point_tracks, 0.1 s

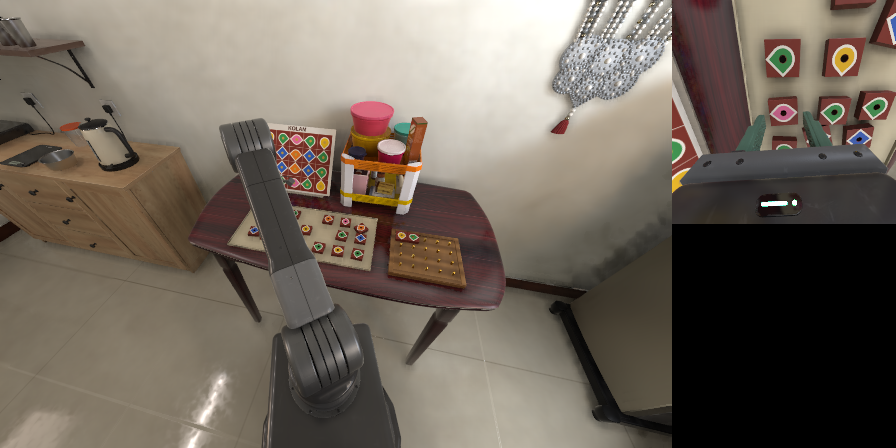R -257 -74 1041, 1 70 71, -14 71 -70, 54. Base. Camera 734, 0 -70 -71
0: (270.2, 183.1, 0.955)
1: (278.2, 200.4, 1.066)
2: (272.9, 211.6, 1.015)
base: (0.000, 0.000, 0.000)

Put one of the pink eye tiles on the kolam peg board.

0: (271.2, 184.8, 0.962)
1: (279.2, 201.9, 1.072)
2: (273.8, 213.0, 1.021)
